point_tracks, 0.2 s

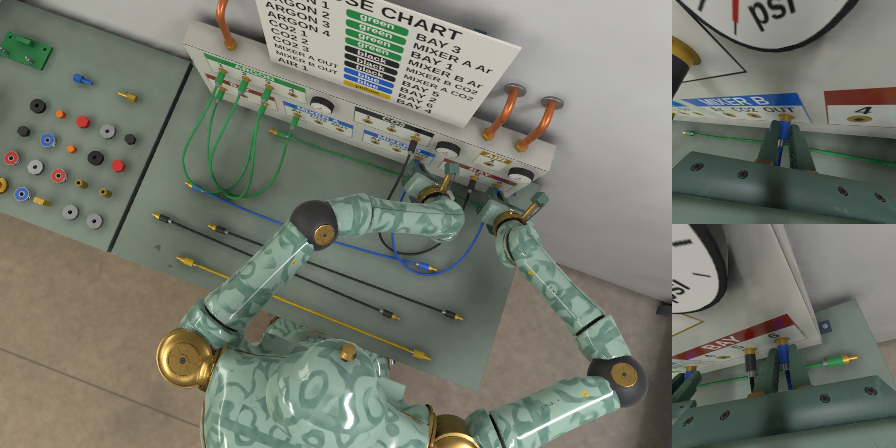R 374 -69 1187, 3 -55 83, 91 36 20, 15. L 192 -136 1197, -13 -62 77, 80 38 45, 15. Base. Camera 2072, 0 -16 -99
0: (506.7, 221.6, 1.087)
1: (487.7, 190.9, 1.183)
2: (500.1, 196.4, 1.190)
10: (430.3, 195.2, 1.105)
11: (421.4, 168.9, 1.205)
12: (410.7, 162.6, 1.190)
base: (0.000, 0.000, 0.000)

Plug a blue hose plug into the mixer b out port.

0: (506.9, 222.5, 1.086)
1: (490.5, 192.8, 1.184)
2: (497.9, 196.1, 1.188)
10: (430.3, 196.0, 1.104)
11: (419.1, 168.4, 1.201)
12: (412.9, 164.7, 1.192)
